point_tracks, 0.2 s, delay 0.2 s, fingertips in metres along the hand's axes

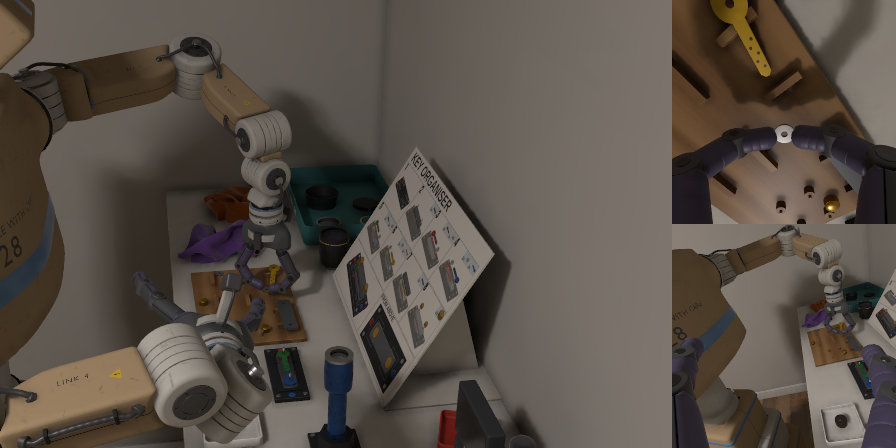R -163 85 1138, -24 -37 90, 91 23 34, 126, tips 0 -74 146, 0 74 147. L -126 123 1718, -3 90 44, 92 20 -34, 10, tips 0 14 130, 0 -13 130. Base. Camera 1716, 3 -90 -44
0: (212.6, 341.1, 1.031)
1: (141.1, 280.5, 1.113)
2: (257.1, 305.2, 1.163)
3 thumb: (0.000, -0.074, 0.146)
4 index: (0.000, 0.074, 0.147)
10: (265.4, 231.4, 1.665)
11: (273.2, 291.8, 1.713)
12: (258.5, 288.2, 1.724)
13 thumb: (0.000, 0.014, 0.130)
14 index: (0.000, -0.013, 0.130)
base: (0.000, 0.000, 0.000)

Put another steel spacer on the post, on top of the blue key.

0: (212.5, 341.2, 1.031)
1: (141.0, 280.6, 1.113)
2: (257.0, 305.2, 1.163)
10: (272.0, 237.3, 1.589)
11: (277.1, 299.1, 1.641)
12: (266.2, 297.3, 1.645)
13 thumb: (0.000, 0.012, 0.128)
14 index: (0.000, -0.010, 0.129)
